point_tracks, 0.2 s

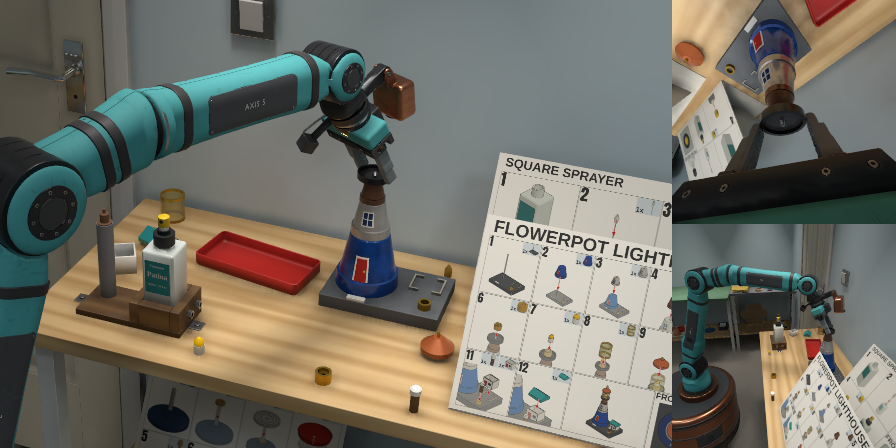R 65 -93 1855, 32 61 72, -66 -39 64, 57. Camera 1069, 5 -87 -49
0: (351.3, 117.7, 1.769)
1: (390.1, 175.6, 1.831)
2: (358.3, 158.8, 1.880)

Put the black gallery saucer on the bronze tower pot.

0: (351.3, 118.9, 1.770)
1: (387.9, 175.7, 1.835)
2: (360.3, 161.1, 1.877)
